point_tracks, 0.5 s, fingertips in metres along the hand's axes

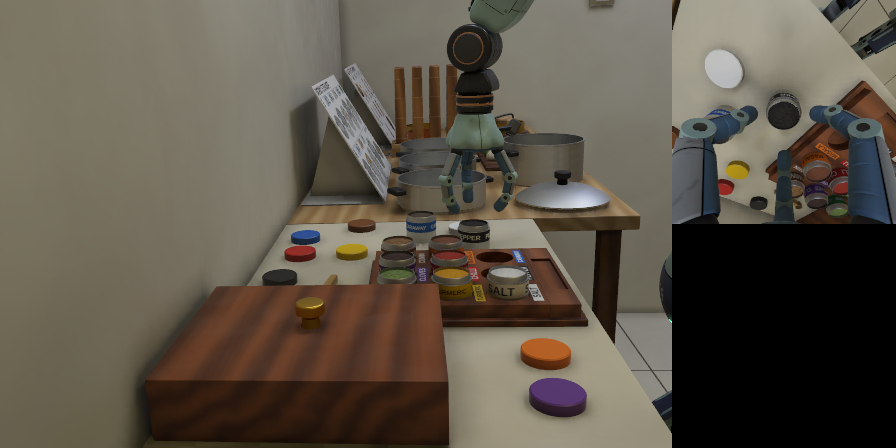R 233 -38 1126, 5 96 27, 4 26 -96, 68, tips 0 -42 146, 36 20 147, -36 21 146. Base. Camera 367, -6 -96 -27
0: (473.4, 129.1, 1.094)
1: (467.1, 194.4, 1.168)
2: (479.3, 206.4, 1.083)
3 thumb: (0.000, -0.042, 0.146)
4 index: (0.036, 0.020, 0.147)
5 middle: (-0.036, 0.021, 0.146)
base: (0.000, 0.000, 0.000)

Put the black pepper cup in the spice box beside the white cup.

0: (473.6, 133.7, 1.095)
1: (467.0, 198.3, 1.170)
2: (479.3, 211.1, 1.086)
3 thumb: (0.000, -0.042, 0.147)
4 index: (0.036, 0.021, 0.147)
5 middle: (-0.036, 0.021, 0.147)
